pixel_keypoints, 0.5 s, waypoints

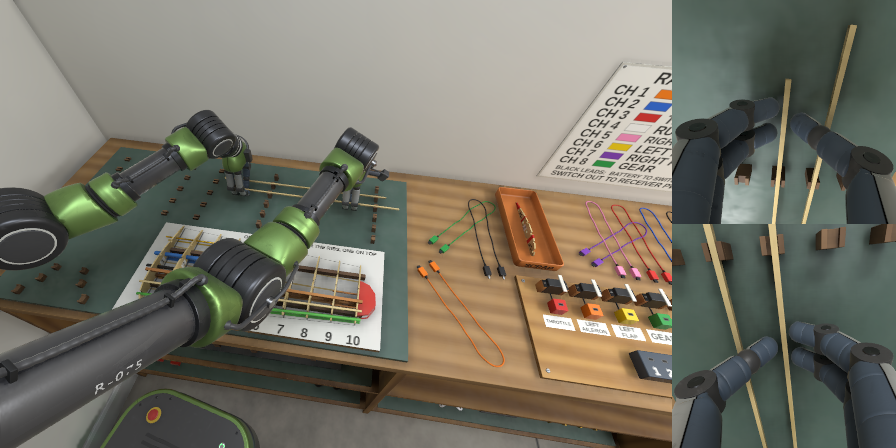R 41 -63 830, -4 62 79, -14 78 -62, 9, tips 0 -14 146, 12 13 146, -12 13 147. L -258 -103 847, -4 62 79, 14 -78 61, 9, tips 0 14 146, 12 -12 146, -12 -12 147. Base. Camera 650, 4 -62 -79

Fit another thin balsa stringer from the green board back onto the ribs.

R517415501514461497513468503t500506500i500493500m500493500 L398393500410441497407447503t500493500i500506500m500507500 B500500500
